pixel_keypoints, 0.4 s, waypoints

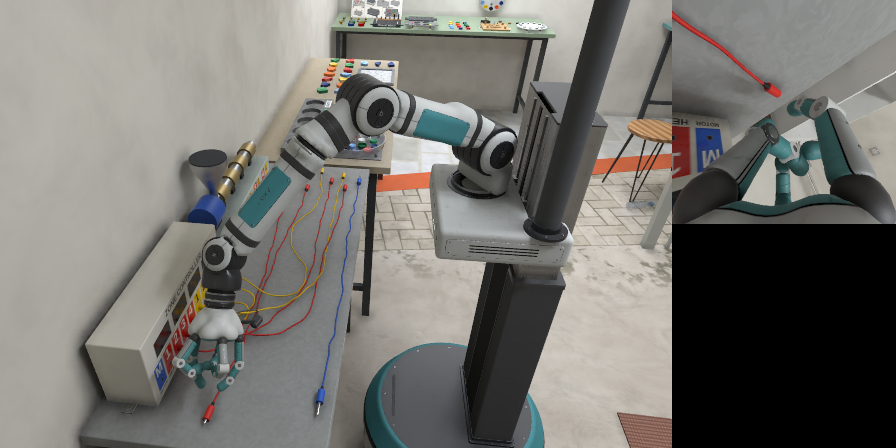R -246 312 963, -10 99 -5, -13 -7 -99, 38, tips 0 28 100, 19 -7 147, 16 22 107, -17 21 107, -19 -7 146. Base. Camera 872, 0 -83 -56

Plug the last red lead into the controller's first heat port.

R382667526379755515367763511t500500501i500500500m500500500r500501500l500500500 B500500500
